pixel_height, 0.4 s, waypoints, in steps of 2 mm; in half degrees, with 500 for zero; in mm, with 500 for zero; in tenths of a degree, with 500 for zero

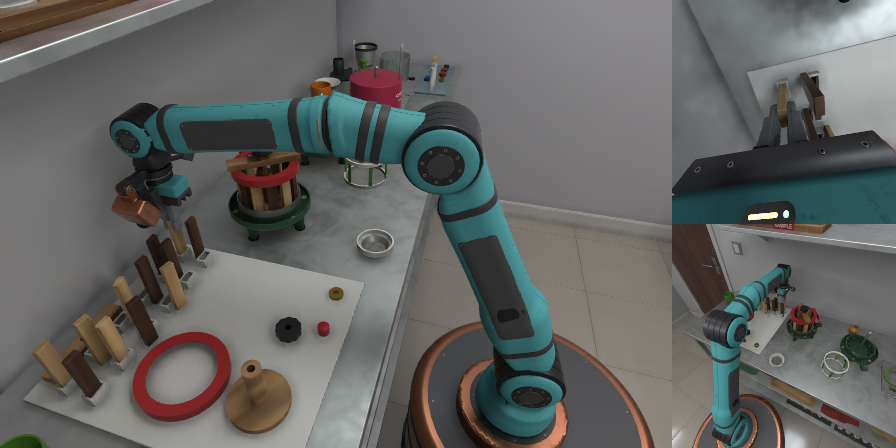R -373 568 722, 0 100 0, 95 0 -30, 11. Base. Camera 1499, -1 62 78, 100 2 0

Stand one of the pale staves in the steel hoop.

R167204489500501500490 B500500500
